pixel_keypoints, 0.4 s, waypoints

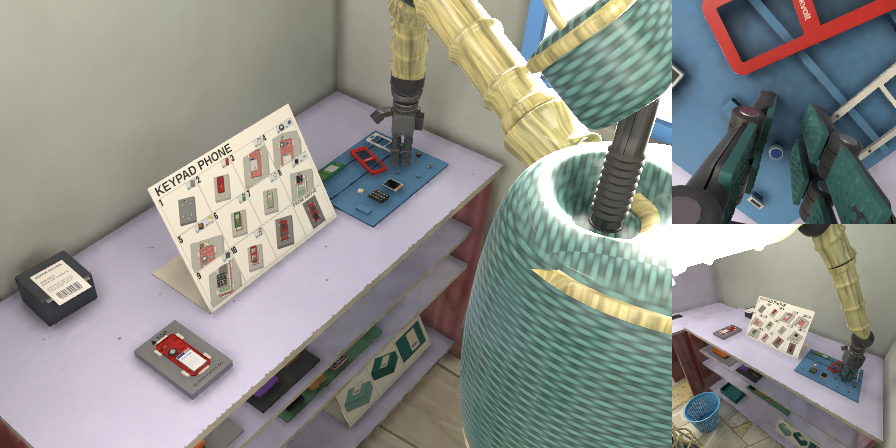R 170 -179 2096, -2 75 66, 17 -65 75, 22. Camera 1264, 1 -76 -65

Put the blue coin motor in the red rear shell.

R567340500563405500564391500
